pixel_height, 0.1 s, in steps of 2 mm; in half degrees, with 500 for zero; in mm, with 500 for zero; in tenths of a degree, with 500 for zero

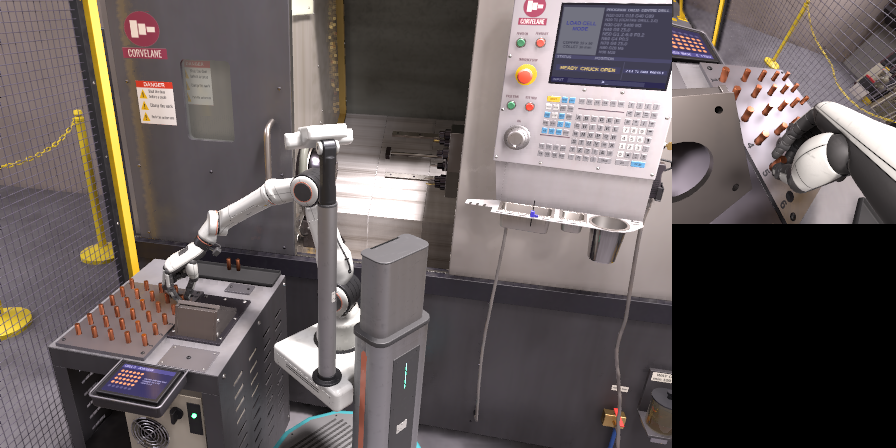R -531 968 1580, -3 100 -1, -95 -4 -30, 4, tips 21 54 176, 34 80 178, 9 81 177, -15 61 80, -31 59 72. Base. Camera 1863, 0 40 92, 100 -1 0

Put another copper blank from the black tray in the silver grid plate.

R182295447498500506496t502514495i498492497m500494497r500500500l501499500
